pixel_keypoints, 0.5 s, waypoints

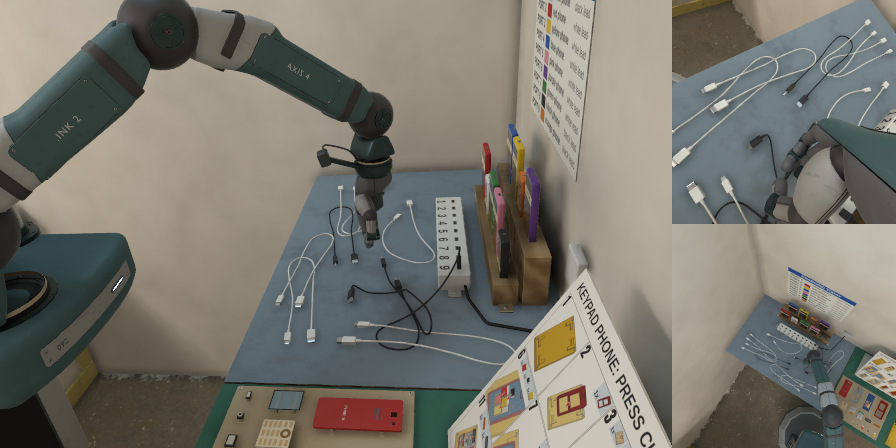R 63 44 962, 10 98 -18, 1 18 98, 4, tips 18 33 106, 18 61 108, 6 43 74. Base. Camera 606, -11 -88 -46

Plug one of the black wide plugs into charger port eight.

R506448522526537520517544518t500500500i500500500m500500499 B500500500
